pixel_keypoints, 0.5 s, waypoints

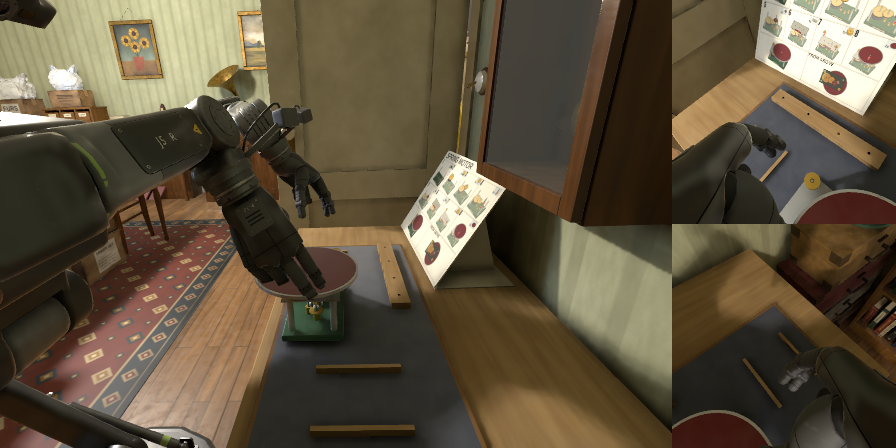R -50 61 488, 26 57 78, 48 63 -62, 66, tips 15 6 125, 23 87 125, 7 87 125, -10 40 66, -21 39 60. L -43 -28 731, 28 96 -6, -48 8 -87, 96, tips 15 9 124, 23 -103 125, 6 -102 125, -10 -40 66, -21 -39 60. Base. Camera 431, -3 -94 -35

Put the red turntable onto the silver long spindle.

R424501458453546463493586461t500500500i500500500m500500500r500500500l500500499 L464404542465479547503466512t500501500i500501501m500500500r500500500l501500499 B500500500
